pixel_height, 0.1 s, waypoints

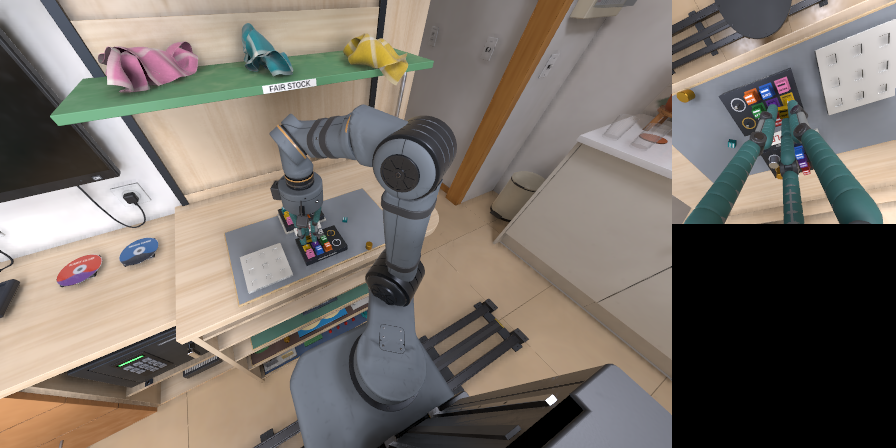R -81 507 412, 0 100 1, -66 0 -75, 20. Base. Head -24 48. Camera 581, 0 74 67, 100 0 0

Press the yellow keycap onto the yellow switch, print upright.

R305239071499485500494 B500500500 E501500
